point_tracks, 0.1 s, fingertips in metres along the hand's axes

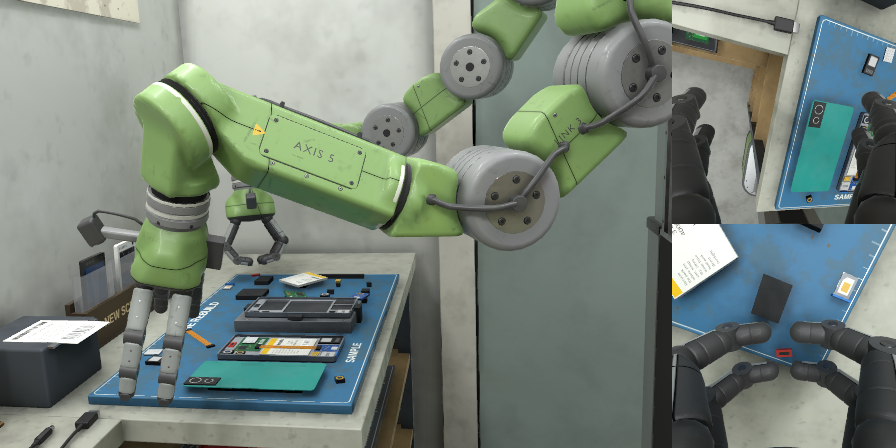R -152 82 1281, 10 100 -1, -98 9 -19, 13, tips 18 -17 129, 18 13 128, -18 13 128, -18 -13 128. L -183 126 715, -19 88 42, -1 -43 90, 126, tips 18 74 147, 18 -74 147, -18 -74 147, -18 74 147. Base. Camera 349, -5 -98 -19
0: (248.7, 203.5, 1.282)
1: (263.5, 265.5, 1.284)
2: (246.1, 267.3, 1.278)
3 thumb: (0.018, -0.017, 0.129)
4 index: (0.018, 0.013, 0.128)
5 middle: (-0.018, 0.013, 0.128)
6 ring: (-0.018, -0.013, 0.128)
10: (172.7, 243.4, 0.664)
11: (176.1, 304.7, 0.780)
12: (146.0, 387.3, 0.649)
13 thumb: (0.018, 0.074, 0.147)
14 index: (0.018, -0.074, 0.147)
15 middle: (-0.018, -0.074, 0.147)
16 ring: (-0.018, 0.074, 0.147)
base: (0.000, 0.000, 0.000)

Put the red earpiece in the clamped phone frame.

0: (249.4, 203.0, 1.281)
1: (265.8, 264.8, 1.284)
2: (245.2, 267.0, 1.276)
3 thumb: (0.018, -0.018, 0.131)
4 index: (0.018, 0.018, 0.131)
5 middle: (-0.018, 0.018, 0.131)
6 ring: (-0.018, -0.018, 0.131)
10: (172.8, 243.3, 0.664)
11: (176.1, 304.7, 0.780)
12: (145.9, 387.3, 0.649)
